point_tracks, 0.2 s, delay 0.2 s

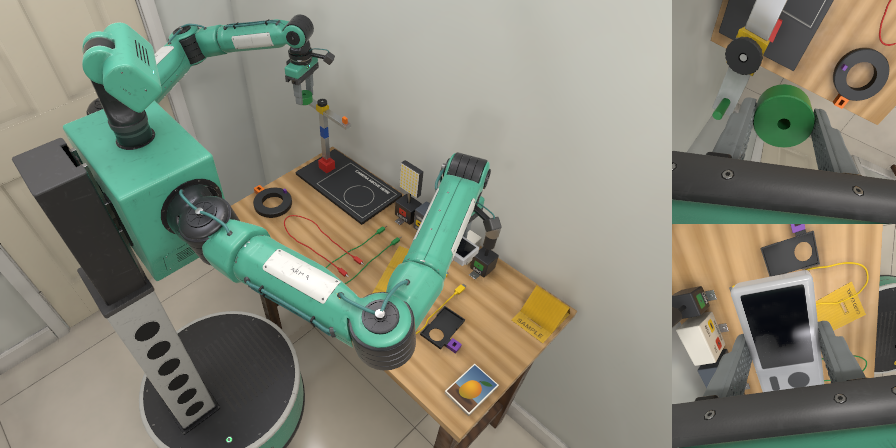R 265 42 1111, 4 68 73, -75 50 -42, 57. L -98 -398 1518, 3 67 75, -52 65 -56, 49. Base. Camera 1158, -4 -68 -73
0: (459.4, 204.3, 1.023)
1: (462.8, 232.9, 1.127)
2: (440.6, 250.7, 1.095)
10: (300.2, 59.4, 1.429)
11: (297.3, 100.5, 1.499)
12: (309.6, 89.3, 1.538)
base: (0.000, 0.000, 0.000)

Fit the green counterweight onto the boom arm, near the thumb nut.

0: (459.4, 204.3, 1.023)
1: (461.4, 234.1, 1.125)
2: (442.1, 249.6, 1.096)
10: (306.2, 47.7, 1.466)
11: (305.2, 87.7, 1.539)
12: (312.8, 77.9, 1.574)
